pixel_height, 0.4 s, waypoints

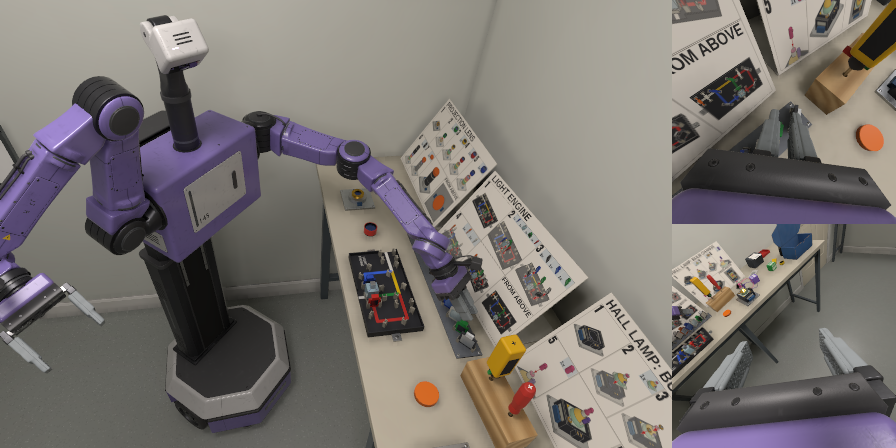R -427 675 394, 75 50 -44, -56 11 -82, 94. L 382 900 636, 54 71 -45, -65 0 -76, 17. Base. Camera 1000, 3 69 73, 100 -5 0

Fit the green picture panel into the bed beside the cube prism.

R071340326 L465321061499502499500 B500500500
